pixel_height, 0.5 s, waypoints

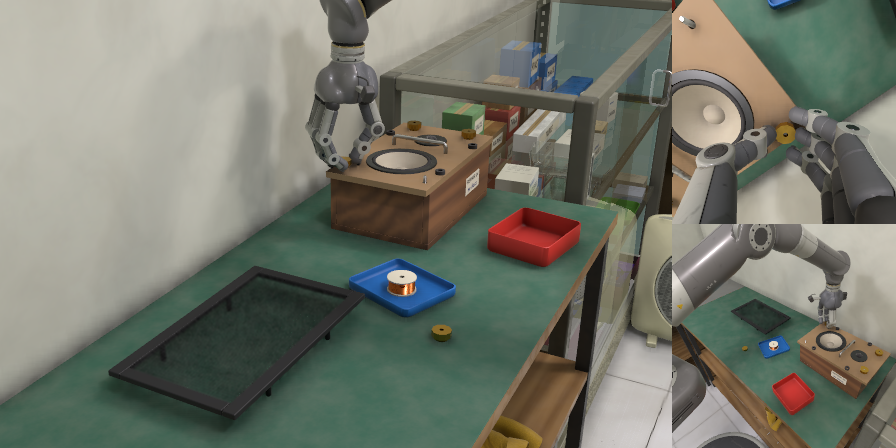R 11 536 1501, -3 100 -1, -94 -3 -33, 23, tips 0 -22 176, 30 15 176, 0 25 179, -30 14 176. Base. Camera 683, 0 41 91, 100 1 0

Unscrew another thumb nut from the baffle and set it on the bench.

R343153146500422500485t500508497i500500500m500489497r500500500
